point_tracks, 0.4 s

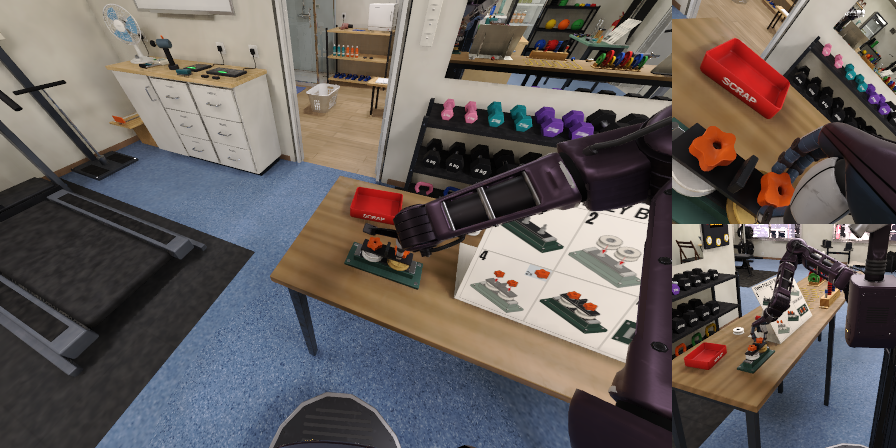R 160 61 544, 0 69 72, 43 -65 62, 28, tips 13 18 105, 20 59 106, 5 60 106, -8 34 53, -18 33 48. Base. Camera 526, 0 -69 -73
0: (413.1, 212.4, 0.457)
1: (398.2, 255.7, 0.529)
2: (403.2, 241.3, 0.559)
3: (0.013, 0.018, 0.105)
4: (0.020, 0.059, 0.106)
5: (0.005, 0.060, 0.106)
6: (-0.008, 0.034, 0.053)
7: (-0.018, 0.033, 0.048)
base: (0.000, 0.000, 0.000)

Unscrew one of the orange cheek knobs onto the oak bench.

0: (413.3, 213.1, 0.456)
1: (405.0, 254.0, 0.532)
2: (396.9, 244.0, 0.553)
3: (0.013, 0.033, 0.100)
4: (0.019, 0.050, 0.104)
5: (0.005, 0.051, 0.103)
6: (-0.008, 0.034, 0.051)
7: (-0.017, 0.033, 0.045)
